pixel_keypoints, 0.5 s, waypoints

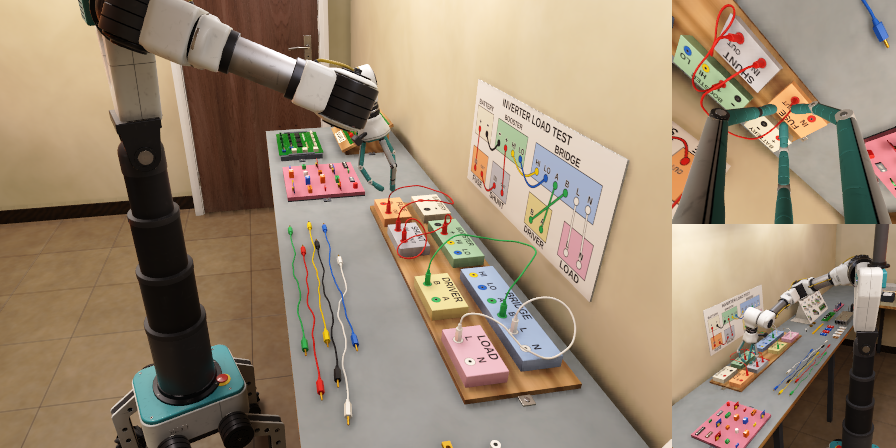R 144 -106 1408, 28 86 43, -41 -29 86, 25, tips 0 -19 199, 16 10 199, -17 9 199. Base. Camera 703, -2 -88 -47

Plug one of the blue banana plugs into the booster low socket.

R535379399547452387539446398t500500500i500500500m500500500 B500500500
